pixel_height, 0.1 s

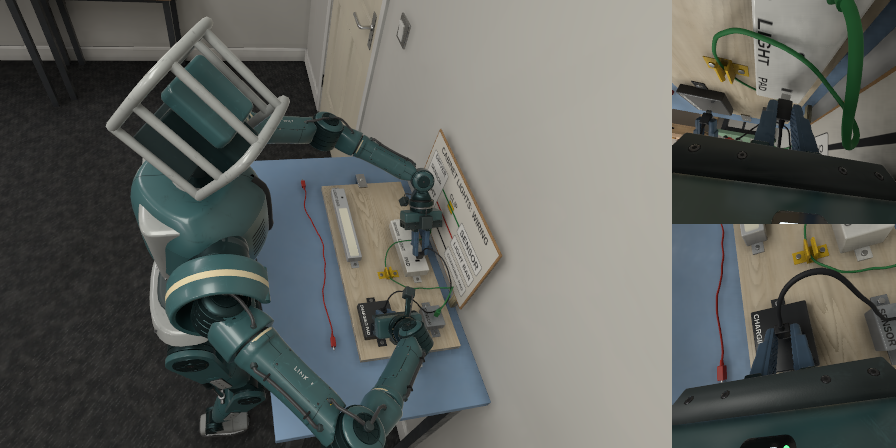R 261 1050 525, -13 76 64, 98 1 19, 18. L 379 1043 729, 12 78 -61, 98 0 19, 18. Base. Camera 1129, 10 79 61, 99 -13 0

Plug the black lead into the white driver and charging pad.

R383315073500500500482 L418251081499499500482 B500500500
